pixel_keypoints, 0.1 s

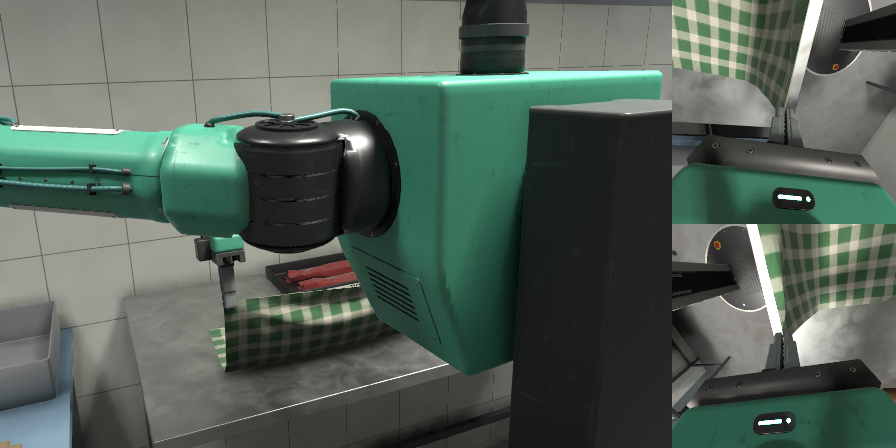R 156 82 1117, 10 99 14, -40 -9 91, 2. L -183 131 975, 9 99 15, 39 10 -91, 2. Base. Camera 567, -3 -96 -27

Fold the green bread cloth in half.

R565462524573551518566548523 L381498528391601521388597526 B500500500
